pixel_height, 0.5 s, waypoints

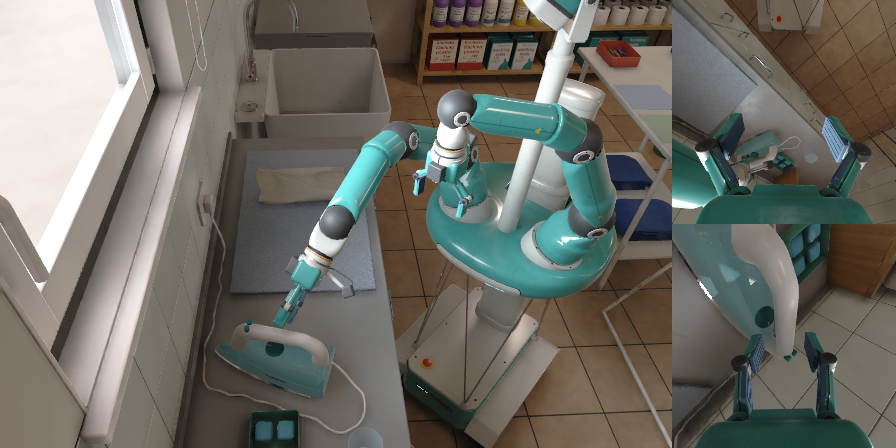R -102 925 681, -47 69 -55, -18 -69 -70, 53. L 228 756 860, 0 100 0, 74 0 -67, 96. Camera 1080, 1 69 72, 100 -1 0

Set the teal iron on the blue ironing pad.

R272337120498498498497 L438203324
